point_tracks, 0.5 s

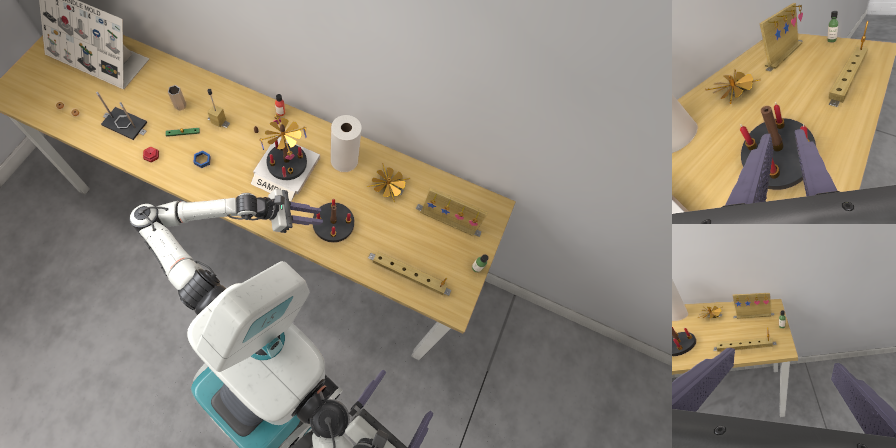R 157 400 1181, 50 -40 77, 76 63 -16, 128. L -62 -25 1683, 80 12 59, 16 90 -40, 30. Base. Camera 1642, 2 -41 -91
0: (380.6, 432.9, 1.089)
1: (378.1, 374.0, 1.193)
2: (428.1, 417.8, 1.169)
10: (285.1, 210.7, 1.612)
11: (317.3, 222.3, 1.673)
12: (315.0, 208.7, 1.693)
base: (0.000, 0.000, 0.000)

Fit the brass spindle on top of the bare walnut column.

0: (380.7, 432.7, 1.089)
1: (378.3, 373.9, 1.194)
2: (428.2, 417.6, 1.169)
10: (316.7, 222.9, 1.579)
11: (348.0, 237.6, 1.635)
12: (347.0, 223.3, 1.655)
